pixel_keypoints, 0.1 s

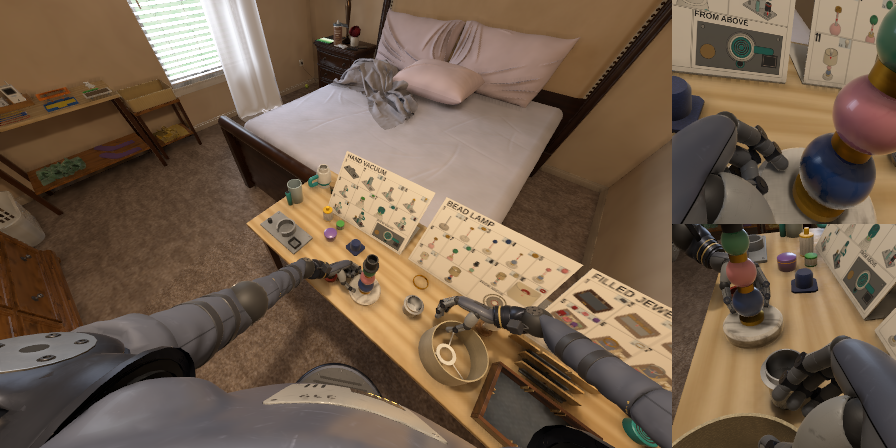R 338 304 697, -58 69 44, -43 -71 55, 30, tips 15 24 124, 21 69 125, 4 69 125, -13 70 122, -27 72 109. L 83 223 861, 65 73 23, -56 66 -50, 34, tips 17 -12 124, 16 -80 125, 6 -43 73, -10 -41 65, -21 -40 58. Base. Camera 857, 0 -61 -79

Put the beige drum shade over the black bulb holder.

R636615522611659517598633523t500500500i500500500m500500500l500500500 L500554502516596499524576506t498502500i499496500m500500499r500500500l499500499 B500500500
